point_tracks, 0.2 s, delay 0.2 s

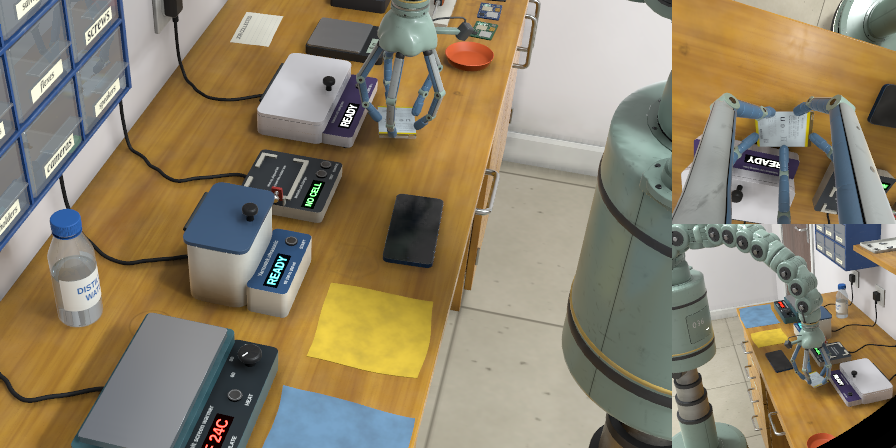R 107 -179 1738, -3 78 63, -81 35 -47, 64, tips 0 -31 190, 31 -10 191, 28 38 191, -21 29 191, -45 -15 191. Camera 996, 3 -78 -63
0: (405.1, 51.7, 1.662)
1: (419.2, 107.7, 1.757)
2: (379.6, 122.8, 1.718)
3: (0.000, -0.031, 0.190)
4: (0.031, -0.010, 0.191)
5: (0.028, 0.038, 0.191)
6: (-0.021, 0.029, 0.191)
7: (-0.045, -0.015, 0.191)

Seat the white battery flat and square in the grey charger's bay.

0: (383.1, 47.3, 1.599)
1: (396.8, 107.6, 1.689)
2: (360.8, 119.4, 1.659)
3: (0.000, -0.018, 0.186)
4: (0.010, -0.003, 0.184)
5: (0.014, 0.019, 0.186)
6: (-0.008, 0.011, 0.184)
7: (-0.023, -0.008, 0.186)
